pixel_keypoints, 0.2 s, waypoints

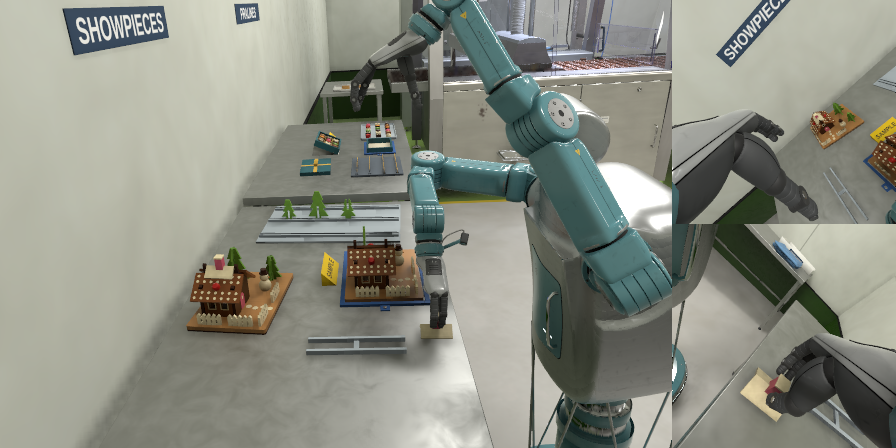R 229 210 1182, 6 92 39, -9 39 -91, 29, tips 15 25 124, 21 69 125, 4 69 125. L 100 -234 1016, 0 92 39, 100 2 -5, 96, tips 15 12 123, 21 -106 124, 4 -106 125. Base. Camera 711, -6 -92 -39

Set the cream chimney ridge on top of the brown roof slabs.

R601568500599629500601647500t500500500i500500500m500500500 L553222500 B500500500
